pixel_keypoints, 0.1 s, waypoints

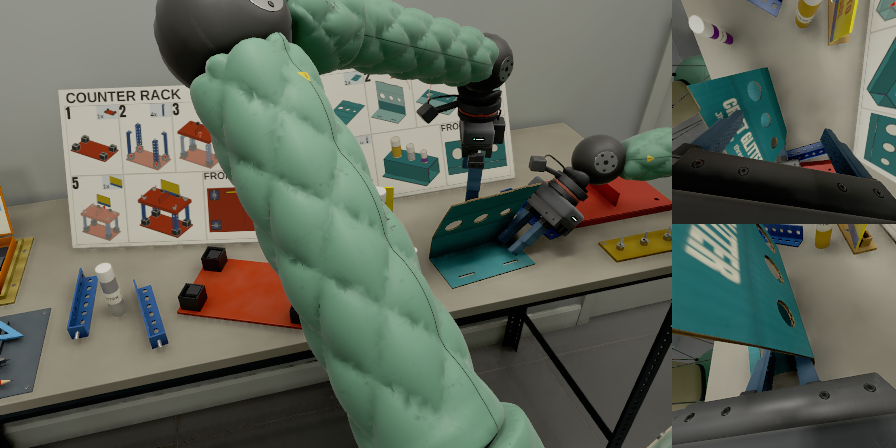R 324 34 1041, -66 71 26, -30 -57 77, 27. L 235 -79 987, 4 81 59, 14 -59 80, 108. Camera 679, -3 -80 -60

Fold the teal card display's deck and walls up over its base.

R719458500678541500664516504 L637356489621420494638483488
